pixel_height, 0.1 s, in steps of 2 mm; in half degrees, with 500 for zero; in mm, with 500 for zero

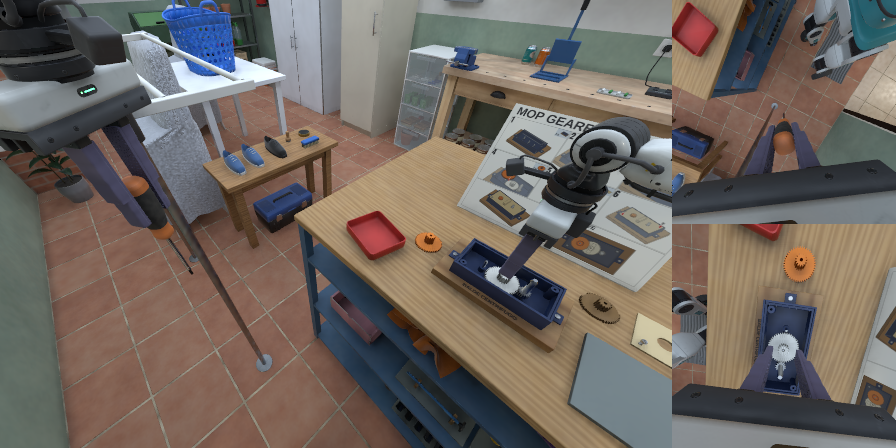R 358 421 314, 0 100 0, 73 0 69, 41. L -258 231 266, 0 100 0, -21 0 -98, 29. Camera 1370, 0 70 71, 100 0 0

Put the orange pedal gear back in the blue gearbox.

R502245487499500500500 L147207569500500500471
